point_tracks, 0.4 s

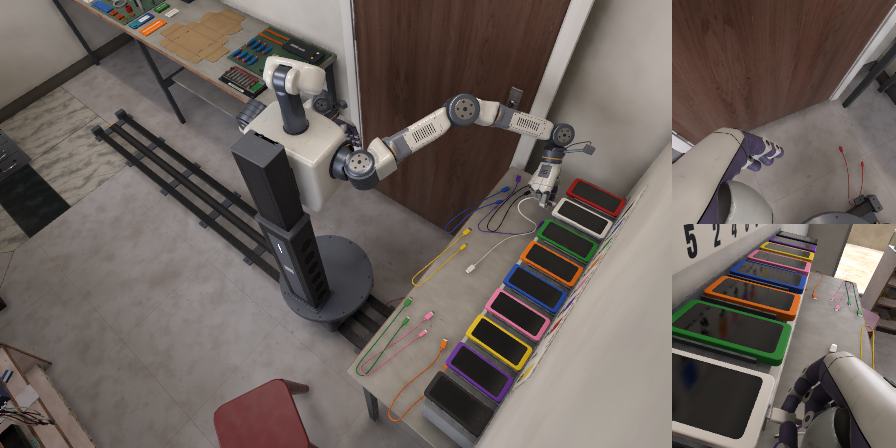R 694 -63 1373, 39 74 55, -72 62 -32, 0, tips 14 39 104, 18 59 108, 6 45 63, -10 43 56, -22 41 51. L 56 -326 1781, 14 96 25, -72 27 -64, 96, tips 15 12 123, 21 -106 124, 4 -106 125, -13 -107 122, -28 -104 102. Base. Camera 2104, -10 -54 -84
0: (545.7, 173.6, 1.307)
1: (551.8, 201.6, 1.376)
2: (548.3, 205.3, 1.370)
3: (0.014, 0.039, 0.104)
4: (0.018, 0.059, 0.108)
5: (0.006, 0.045, 0.063)
6: (-0.010, 0.043, 0.056)
7: (-0.022, 0.041, 0.051)
10: (344.7, 115.9, 1.751)
11: (338.5, 147.4, 1.745)
12: (357.9, 143.1, 1.818)
13: (0.015, 0.012, 0.123)
14: (0.021, -0.106, 0.124)
15: (0.004, -0.106, 0.125)
16: (-0.013, -0.107, 0.122)
17: (-0.028, -0.104, 0.102)
base: (0.000, 0.000, 0.000)

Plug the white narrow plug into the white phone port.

0: (549.0, 175.9, 1.303)
1: (554.9, 203.8, 1.373)
2: (551.6, 207.6, 1.366)
3: (0.022, 0.064, 0.085)
4: (0.026, 0.028, 0.084)
5: (0.007, 0.045, 0.063)
10: (345.2, 116.0, 1.750)
11: (338.9, 147.5, 1.743)
12: (358.3, 143.2, 1.817)
base: (0.000, 0.000, -0.001)
